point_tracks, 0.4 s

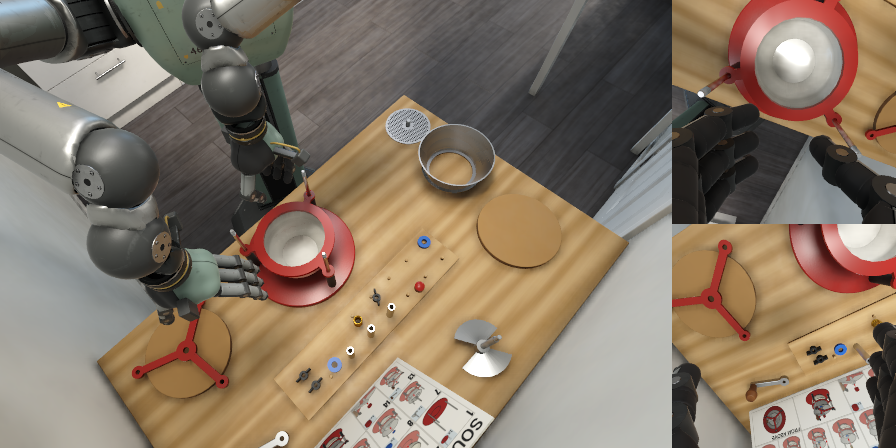R -194 118 611, 8 43 90, 92 -37 10, 126, tips 0 -75 145, 23 74 147, 0 74 147, -23 74 147. L -125 -74 723, 6 46 89, -44 81 -39, 38, tips 0 29 145, 23 -27 146, 0 -27 147, -23 -27 147. Base. Camera 873, -7 -43 -90
0: (178.1, 274.6, 0.503)
1: (166.8, 316.3, 0.604)
2: (255.7, 280.3, 0.618)
3: (0.000, -0.075, 0.145)
4: (0.023, 0.074, 0.147)
5: (0.000, 0.074, 0.147)
6: (-0.023, 0.074, 0.147)
10: (251.9, 141.2, 0.616)
11: (259.8, 195.2, 0.711)
12: (275.7, 171.1, 0.734)
13: (0.000, 0.029, 0.145)
14: (0.023, -0.027, 0.146)
15: (0.000, -0.027, 0.147)
16: (-0.023, -0.027, 0.147)
base: (0.000, 0.000, 0.000)

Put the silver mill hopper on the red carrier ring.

0: (178.9, 276.7, 0.504)
1: (167.6, 317.8, 0.605)
2: (256.3, 281.9, 0.619)
10: (252.5, 142.9, 0.616)
11: (260.3, 196.4, 0.712)
12: (276.0, 172.4, 0.734)
14: (0.023, -0.027, 0.147)
base: (-0.079, 0.043, 0.000)
